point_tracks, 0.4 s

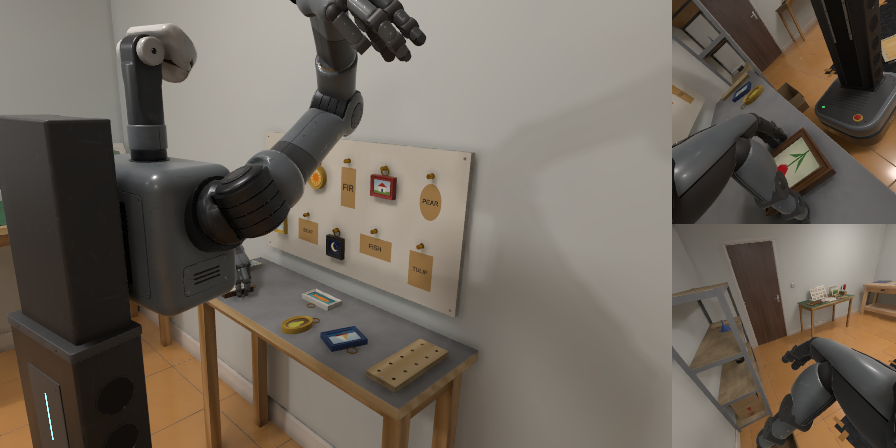R 72 -214 542, 68 68 25, 8 27 -96, 96, tips 17 -10 123, 29 104 124, 6 104 124, -13 40 66. L -324 201 1444, -2 96 27, -61 -23 76, 89, tips 17 6 123, 28 -99 125, 6 -100 124, -13 -40 66. Base. Camera 596, 2 -96 -26
0: (326.5, -35.9, 0.512)
1: (385.5, 51.2, 0.598)
2: (406.2, 40.6, 0.486)
3: (0.017, -0.010, 0.123)
4: (0.029, 0.104, 0.124)
5: (0.006, 0.104, 0.124)
6: (-0.013, 0.040, 0.066)
10: (232.8, 250.2, 1.411)
11: (227.3, 279.8, 1.485)
12: (242.0, 291.2, 1.402)
13: (0.017, 0.006, 0.123)
14: (0.028, -0.099, 0.125)
15: (0.006, -0.100, 0.124)
16: (-0.013, -0.040, 0.066)
base: (0.000, 0.000, 0.000)

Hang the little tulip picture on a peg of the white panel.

0: (326.5, -35.7, 0.512)
1: (385.5, 51.3, 0.598)
2: (406.2, 40.7, 0.487)
3: (0.017, -0.011, 0.123)
5: (0.006, 0.105, 0.124)
10: (232.9, 250.5, 1.411)
11: (228.3, 280.9, 1.479)
12: (240.9, 290.6, 1.409)
13: (0.017, -0.003, 0.124)
14: (0.028, -0.092, 0.125)
15: (0.006, -0.092, 0.125)
